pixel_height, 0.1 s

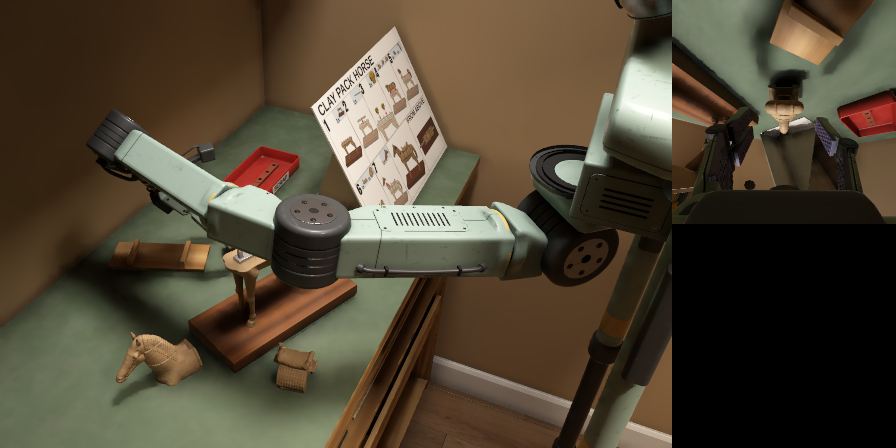R -174 702 935, 56 78 26, -41 0 91, 80. Base. Camera 792, 1 60 80, 100 -2 0

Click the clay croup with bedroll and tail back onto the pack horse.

R230223079500500500495 B500500500
